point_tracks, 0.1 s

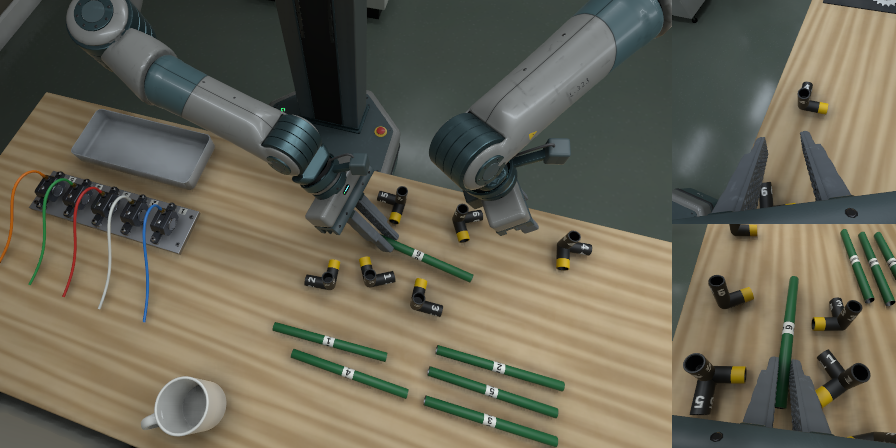R 93 29 755, 61 56 56, -45 83 -33, 15. L 308 -19 684, 59 25 76, 14 90 -41, 42. Camera 737, -7 -40 -91
0: (346.9, 200.2, 0.688)
1: (390.3, 231.2, 0.761)
2: (382.4, 247.3, 0.750)
10: (501.4, 188.2, 0.592)
11: (528.9, 228.3, 0.671)
12: (516.6, 194.6, 0.696)

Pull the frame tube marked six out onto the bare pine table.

0: (347.1, 203.2, 0.700)
1: (388.1, 236.9, 0.770)
2: (383.6, 246.0, 0.764)
10: (501.4, 188.2, 0.593)
11: (529.0, 228.1, 0.672)
12: (516.6, 194.5, 0.697)
